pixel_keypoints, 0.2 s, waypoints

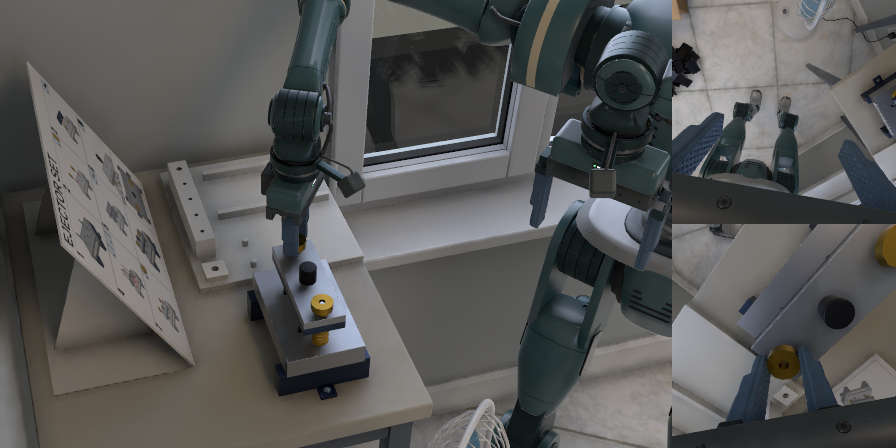R -56 20 1551, -4 76 65, -30 61 -73, 28. L 274 12 1207, -4 76 65, -85 -37 38, 110. Base. Camera 1171, 4 -76 -65

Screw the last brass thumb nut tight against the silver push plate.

R459419499463516492453526507 L773381500 B500500500
